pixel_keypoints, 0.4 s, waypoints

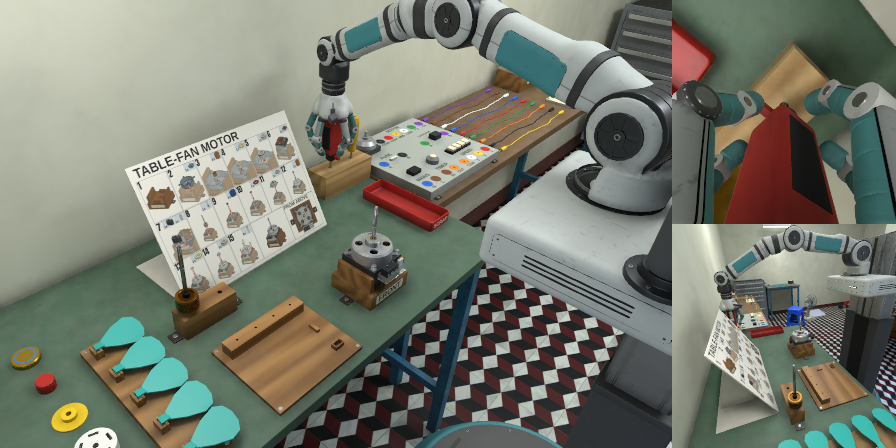R -13 -210 1404, -4 82 57, -59 -48 65, 62, tips 0 -39 147, 37 -12 147, 23 32 147, -23 32 147, -37 -12 147. Base. Camera 761, 4 -82 -57

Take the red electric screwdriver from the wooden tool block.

R496319500501390504487375497t500510500i492502500m495494500r505493500l509503500 B500500500
